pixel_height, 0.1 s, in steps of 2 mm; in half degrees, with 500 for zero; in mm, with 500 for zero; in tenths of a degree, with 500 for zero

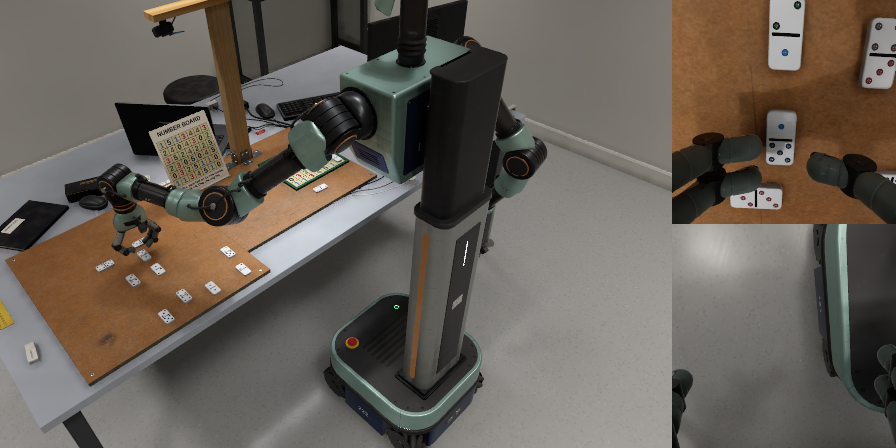R 421 1345 1373, 0 100 0, -78 0 -62, 126, tips 0 -75 146, 12 74 147, -12 74 147. L -584 1007 1116, 0 100 0, -73 1 -68, 27, tips 0 23 130, 12 -21 130, -12 -22 131. Base. Camera 1793, -2 64 77, 100 3 0

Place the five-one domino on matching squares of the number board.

R464262223500500501500 L141246395499500500499t500500500i500500500m500500500 B500498500
